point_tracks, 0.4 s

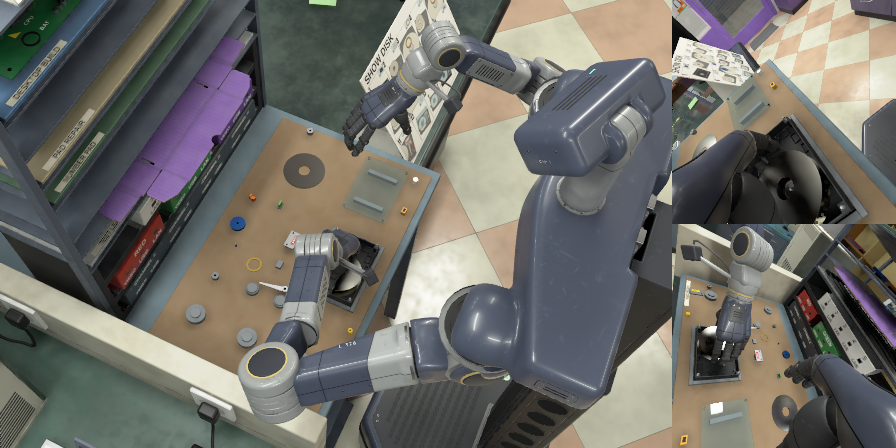R 89 -168 1526, -3 48 88, -91 35 -23, 96, tips 15 -12 123, 21 106 124, 4 106 125, -13 107 122, -28 104 102. L 8 98 1588, -11 58 81, -46 69 -56, 89, tips 16 4 124, 21 -99 125, 4 -100 125, -13 -95 121, -28 -95 107. Base. Camera 2359, 3 -48 -88
0: (385.3, 101.1, 1.421)
1: (405.8, 129.1, 1.540)
2: (353.6, 148.3, 1.513)
3: (0.015, -0.012, 0.123)
4: (0.021, 0.106, 0.124)
5: (0.004, 0.106, 0.125)
6: (-0.013, 0.107, 0.122)
7: (-0.028, 0.104, 0.102)
10: (346.0, 237.6, 1.491)
11: (326.7, 289.8, 1.558)
12: (351.0, 251.7, 1.619)
13: (0.016, 0.004, 0.124)
14: (0.021, -0.099, 0.125)
15: (0.004, -0.100, 0.125)
16: (-0.013, -0.095, 0.121)
17: (-0.028, -0.095, 0.107)
base: (0.000, 0.000, 0.000)

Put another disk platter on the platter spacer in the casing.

0: (385.2, 101.1, 1.421)
1: (405.8, 129.2, 1.540)
2: (353.6, 148.3, 1.513)
10: (346.1, 238.8, 1.495)
11: (328.5, 288.1, 1.565)
12: (349.4, 255.1, 1.618)
13: (0.016, -0.003, 0.125)
14: (0.021, -0.095, 0.126)
15: (0.004, -0.099, 0.125)
16: (-0.012, -0.093, 0.121)
